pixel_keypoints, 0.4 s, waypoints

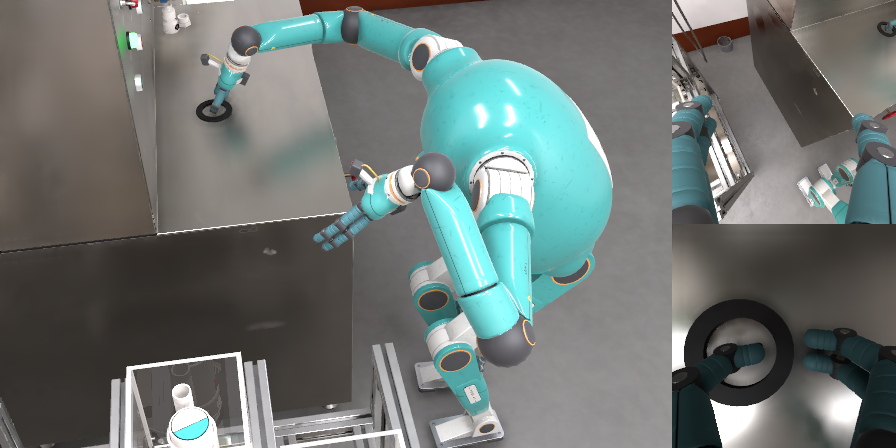R -311 -320 2293, -40 52 75, 20 -75 63, 32, tips 0 -25 129, 12 24 130, -12 24 130. L 8 -21 1598, -65 26 72, 38 -70 60, 126, tips 0 75 145, 12 -74 147, -12 -74 147. Camera 1349, -1 -72 -69

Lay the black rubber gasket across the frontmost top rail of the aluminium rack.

R395272500379324502383309498t500506500i500492500m500494500
